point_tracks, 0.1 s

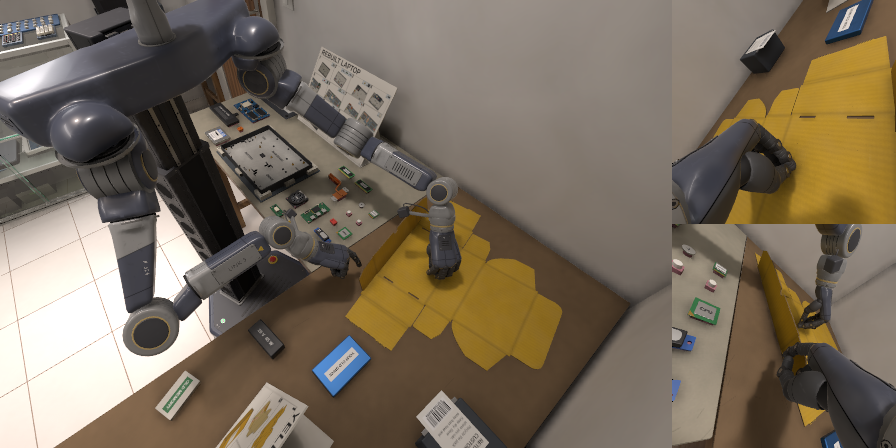R 5 134 867, 14 72 67, 98 -22 2, 0, tips 33 78 94, 28 109 121, 5 40 64, -10 37 59, -22 37 55. L 271 135 897, 3 63 77, -8 -77 63, 0, tips 13 -46 122, 22 -46 124, 5 -49 124, -12 -51 122, -28 -53 109. Base. Camera 805, -2 -62 -78
0: (330.1, 241.9, 0.786)
1: (333.3, 272.7, 0.866)
2: (340.4, 271.1, 0.867)
3: (0.033, 0.078, 0.094)
4: (0.028, 0.109, 0.121)
5: (0.005, 0.040, 0.064)
6: (-0.010, 0.037, 0.059)
7: (-0.022, 0.037, 0.055)
10: (440.5, 246.2, 0.804)
11: (429.8, 267.7, 0.904)
12: (431.7, 273.8, 0.891)
13: (0.013, -0.046, 0.122)
14: (0.022, -0.046, 0.124)
15: (0.005, -0.049, 0.124)
16: (-0.012, -0.051, 0.122)
17: (-0.028, -0.053, 0.109)
base: (0.000, 0.000, 0.000)

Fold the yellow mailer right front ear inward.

0: (326.2, 249.5, 0.792)
1: (331.8, 281.7, 0.865)
2: (338.8, 279.4, 0.867)
3: (0.033, 0.077, 0.094)
4: (0.029, 0.110, 0.121)
7: (-0.021, 0.037, 0.055)
10: (438.5, 249.4, 0.816)
11: (427.6, 269.9, 0.916)
12: (429.4, 276.0, 0.903)
13: (0.019, -0.071, 0.109)
14: (0.020, -0.034, 0.118)
15: (0.004, -0.042, 0.121)
